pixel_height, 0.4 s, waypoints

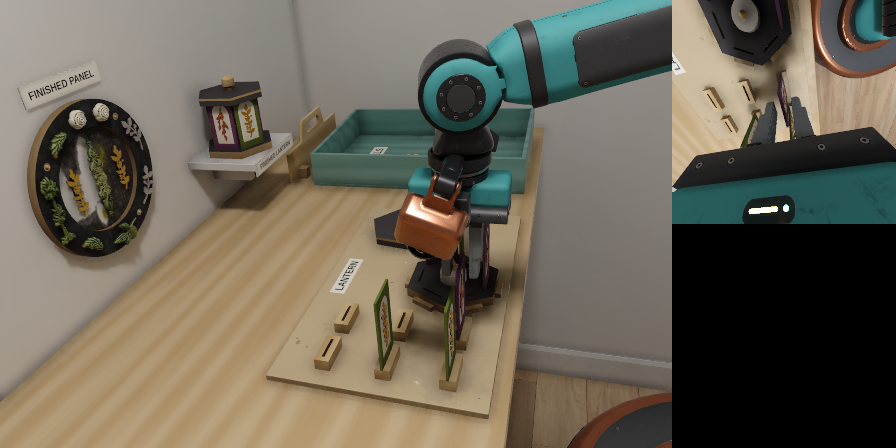R 110 390 601, 0 100 0, 94 0 -34, 22. Camera 512, -5 46 88, 99 11 0

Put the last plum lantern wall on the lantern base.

R459264122500500500478
